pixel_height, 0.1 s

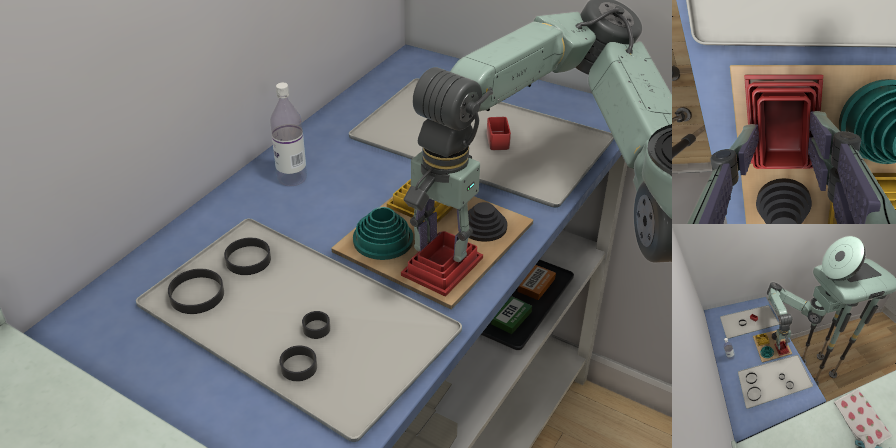R 112 821 975, 0 100 0, -78 -1 63, 48. Base. Camera 883, -4 62 78, 100 6 0

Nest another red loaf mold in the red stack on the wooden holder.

R442240063500500500513 B500500500
